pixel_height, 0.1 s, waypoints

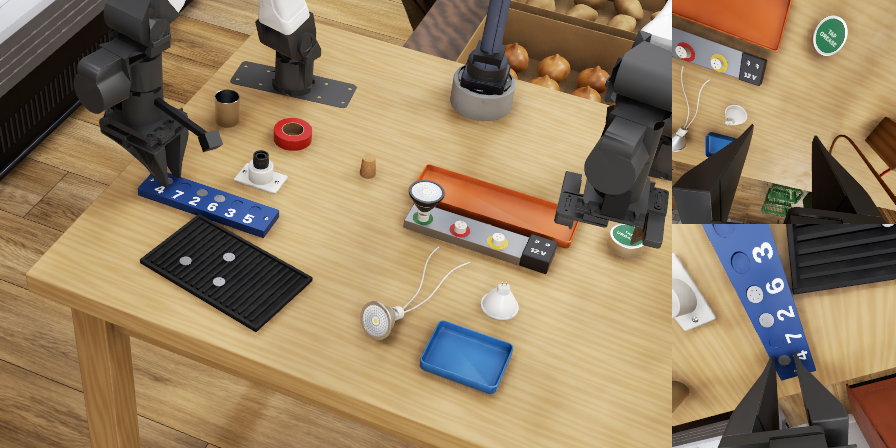R -178 1027 1235, -1 100 0, -53 0 -85, 25. L 391 929 1050, -3 100 -6, 96 2 -29, 75. Camera 1054, 4 67 74, 100 -6 0

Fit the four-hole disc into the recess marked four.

R169174027499501500500 L602227125
